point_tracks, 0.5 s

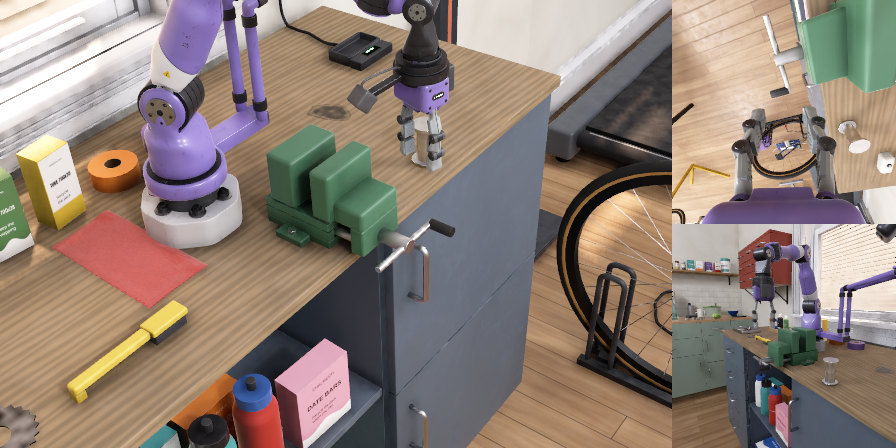R 111 -94 1181, 5 79 61, -60 -47 65, 40. Camera 1697, -6 -79 -61
0: (420.0, 69.9, 1.107)
1: (434.9, 161.0, 1.161)
2: (404.8, 142.0, 1.200)

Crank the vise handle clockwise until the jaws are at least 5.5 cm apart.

0: (442.2, 88.1, 1.118)
1: (462.4, 164.9, 1.194)
2: (417.7, 169.5, 1.191)
